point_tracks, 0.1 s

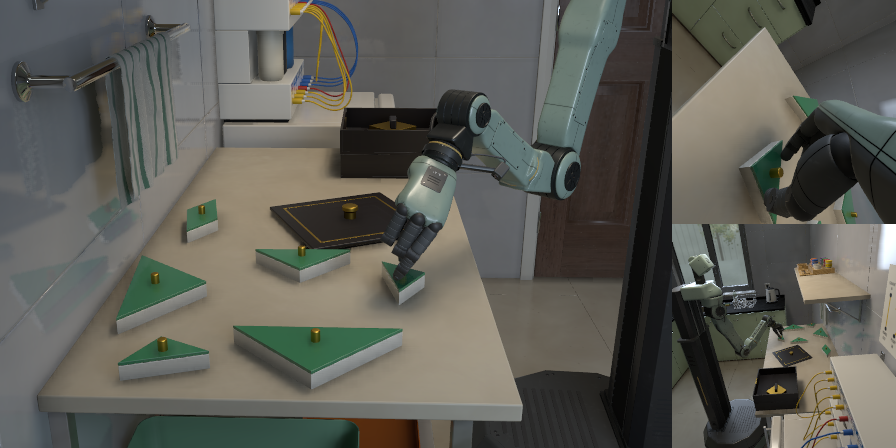R 107 61 1239, -39 83 40, -22 34 -92, 26, tips 19 24 149, 20 87 150, 8 52 89, -13 49 79. Base. Camera 1332, 0 -94 -34
0: (436.1, 197.6, 1.191)
1: (404.7, 255.8, 1.260)
2: (400.7, 267.0, 1.218)
3: (0.019, 0.024, 0.149)
4: (0.020, 0.087, 0.150)
5: (0.008, 0.052, 0.089)
6: (-0.013, 0.049, 0.079)
base: (0.000, 0.000, 0.000)

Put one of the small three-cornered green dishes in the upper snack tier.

0: (436.2, 197.6, 1.191)
1: (404.5, 256.4, 1.258)
2: (401.0, 266.2, 1.221)
3: (0.019, 0.028, 0.149)
4: (0.020, 0.082, 0.150)
5: (0.007, 0.052, 0.089)
